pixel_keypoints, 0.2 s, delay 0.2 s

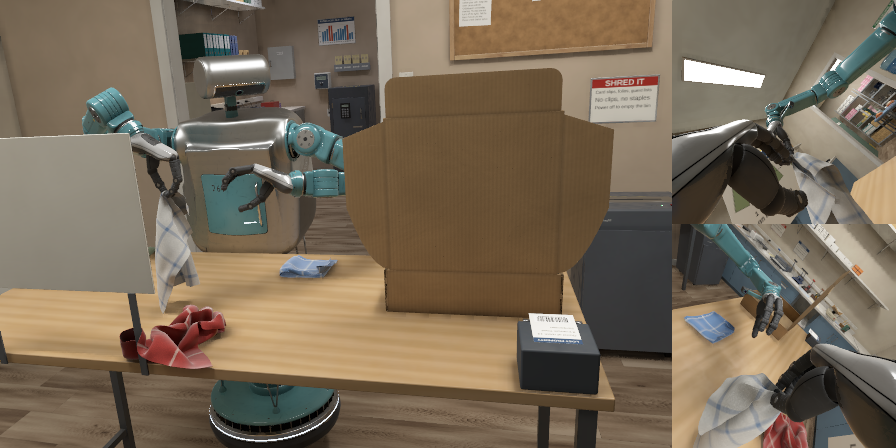R -388 -75 1290, 6 96 27, 97 0 -24, 0, tips 17 42 122, 21 57 125, 4 56 124. L -244 -65 1362, -79 60 -7, 56 77 32, 52, tips 15 -15 124, 21 -81 125, 4 -82 125. Base. Camera 536, -7 -96 -27

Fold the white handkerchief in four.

R323372500t499504499i500494498m500498499 L428397483408466494387441497t500498500i500504500m500505500
